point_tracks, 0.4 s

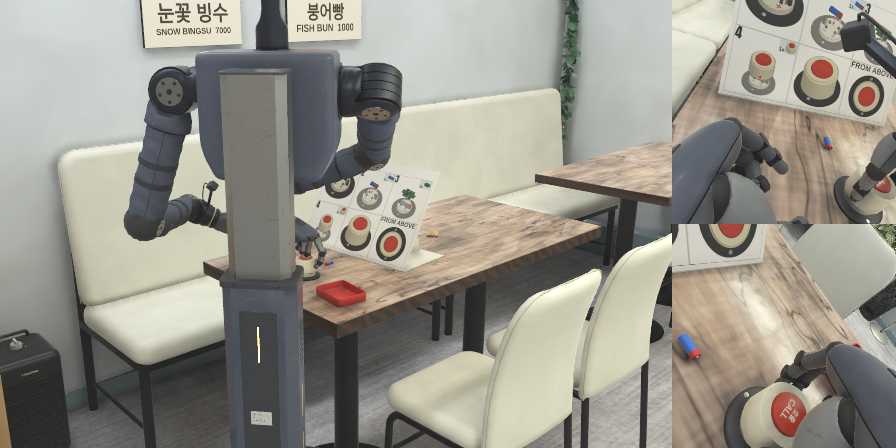R -83 104 2012, 0 96 28, 94 10 -34, 52, tips 14 13 124, 24 80 125, 7 80 126, -10 43 56, -22 42 51. L -219 48 2072, 69 67 -27, -54 24 -81, 27, tips 15 -18 124, 15 -76 126, 6 -44 74, -10 -40 66, -21 -39 60. Base. Camera 713, -1 -96 -28
0: (304.3, 218.9, 1.978)
1: (293.1, 259.0, 2.024)
2: (317.0, 262.0, 2.000)
3: (0.014, 0.013, 0.124)
4: (0.024, 0.080, 0.125)
5: (0.007, 0.080, 0.126)
6: (-0.010, 0.043, 0.056)
7: (-0.022, 0.042, 0.051)
10: (230.7, 211.8, 2.104)
11: (253.0, 242.0, 2.054)
12: (263.3, 237.8, 2.091)
13: (0.015, -0.018, 0.124)
14: (0.015, -0.076, 0.126)
15: (0.006, -0.044, 0.074)
16: (-0.010, -0.040, 0.066)
17: (-0.021, -0.039, 0.060)
base: (0.000, 0.000, 0.000)

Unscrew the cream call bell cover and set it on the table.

0: (304.0, 214.5, 1.974)
1: (295.4, 255.1, 2.018)
2: (314.3, 257.4, 1.999)
3: (0.017, 0.043, 0.118)
4: (0.023, 0.066, 0.123)
5: (0.006, 0.065, 0.122)
6: (-0.010, 0.042, 0.056)
7: (-0.021, 0.041, 0.052)
10: (230.7, 211.8, 2.104)
11: (252.9, 242.1, 2.053)
12: (263.3, 237.8, 2.091)
17: (-0.021, -0.038, 0.059)
